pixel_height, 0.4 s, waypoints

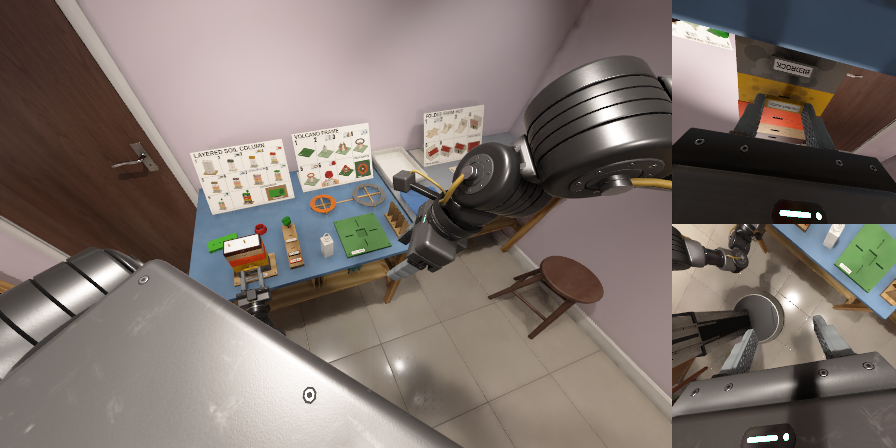R 120 358 224, -30 94 13, 39 0 92, 74. L -318 761 405, -29 -21 93, -96 0 -30, 49. Base. Head 28 50. Camera 840, 0 77 64, 100 0 0

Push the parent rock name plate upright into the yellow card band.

R400254482 L250268080500500500498 B500500500
